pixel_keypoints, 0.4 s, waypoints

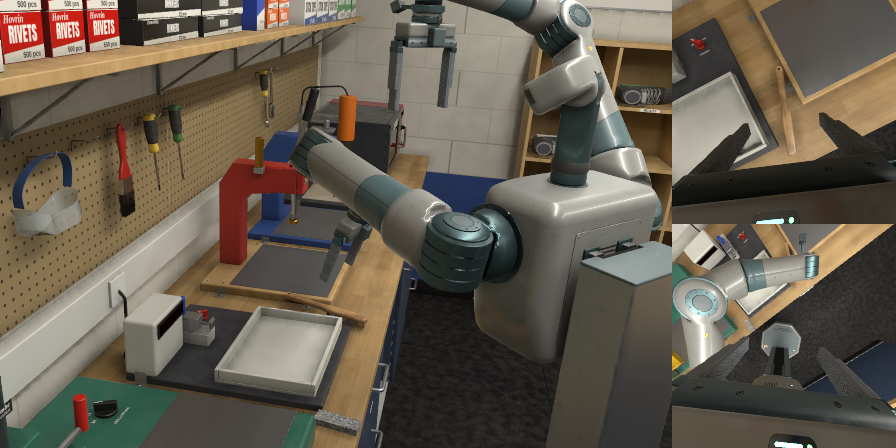R 178 -260 1411, -5 94 33, 83 -14 54, 128. L 5 121 1808, -32 83 46, 50 -26 83, 128. Camera 1782, 6 -94 -33

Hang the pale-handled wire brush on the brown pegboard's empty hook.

R587233500 L509521509505565498486582520
